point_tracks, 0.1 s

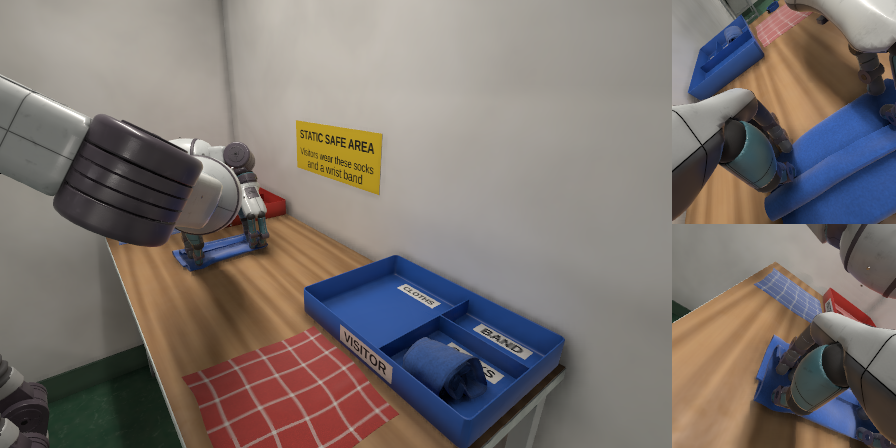R -385 87 1006, -8 89 45, -58 -41 70, 21, tips 21 39 154, 30 81 156, 6 80 156. L -254 48 1105, -5 91 41, -58 -36 73, 17, tips 21 -40 153, 30 -76 154, 6 -78 154. Base. Camera 477, 1 -93 -36
0: (191.2, 215.3, 0.952)
1: (197.7, 258.0, 0.992)
2: (193.1, 250.9, 1.021)
3: (0.021, 0.039, 0.154)
4: (0.030, 0.081, 0.156)
5: (0.006, 0.080, 0.156)
10: (249.3, 201.7, 1.055)
11: (248.6, 236.4, 1.118)
12: (253.7, 241.2, 1.091)
13: (0.021, -0.040, 0.153)
14: (0.030, -0.076, 0.154)
15: (0.006, -0.078, 0.154)
base: (0.000, 0.000, 0.000)

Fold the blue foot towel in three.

0: (191.3, 215.1, 0.956)
1: (201.7, 263.6, 0.972)
2: (189.5, 245.2, 1.048)
3: (0.021, -0.001, 0.152)
4: (0.030, 0.113, 0.154)
5: (0.006, 0.111, 0.154)
10: (248.7, 201.6, 1.059)
11: (246.5, 234.7, 1.131)
12: (254.8, 242.6, 1.086)
13: (0.021, -0.028, 0.153)
14: (0.030, -0.090, 0.154)
15: (0.006, -0.092, 0.154)
